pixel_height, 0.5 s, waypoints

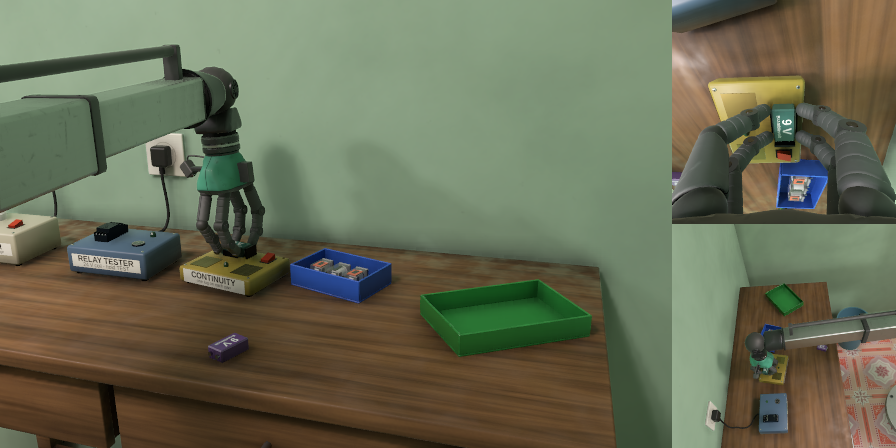R -174 361 1045, 7 100 -4, 50 0 86, 28, tips 18 -22 146, 18 22 147, -18 22 147, -18 -21 147. Camera 411, -1 30 95, 100 2 0

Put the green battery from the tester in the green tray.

R234242049500500500477t500525490i500465483m500465483r500535483
